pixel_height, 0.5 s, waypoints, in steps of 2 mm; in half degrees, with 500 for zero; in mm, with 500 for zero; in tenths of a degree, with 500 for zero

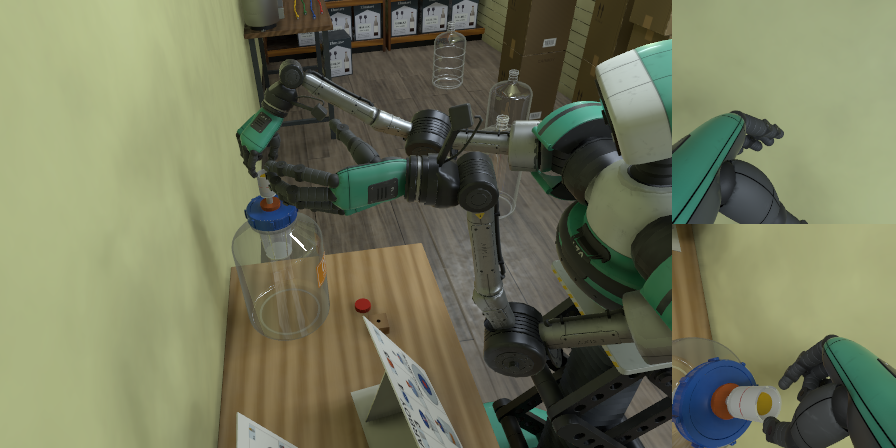R -207 597 976, -14 95 27, -69 10 -72, 19, tips 15 23 124, 15 71 126, 6 44 72, -10 39 65, -21 39 59. L -61 331 583, -72 -16 67, 69 -13 71, 96, tips 15 12 123, 21 -106 124, 4 -106 125, -13 -107 122, -28 -104 102. Base. Camera 1763, -4 62 78, 100 7 0

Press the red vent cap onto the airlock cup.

R276166589498503502522t500483500i500516499m500500502r500501500l500500501 L306147716 B500500500
